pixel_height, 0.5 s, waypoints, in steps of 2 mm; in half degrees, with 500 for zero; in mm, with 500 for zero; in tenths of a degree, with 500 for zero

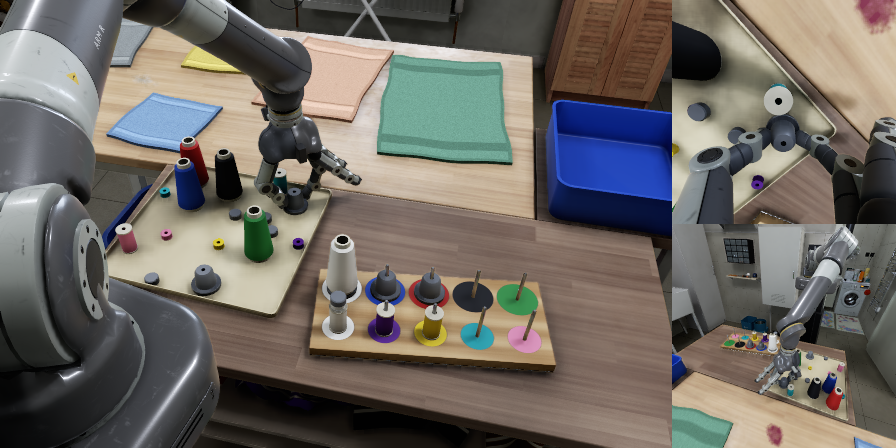R -79 761 908, 4 100 2, 89 -5 45, 28, tips 0 -28 176, 30 119 162, 0 23 178, -30 120 161. Base. Camera 1620, 0 68 73, 100 0 0

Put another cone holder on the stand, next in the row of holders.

R296188437500500500484t500512497i500490508m500483494r500487509 B500500500
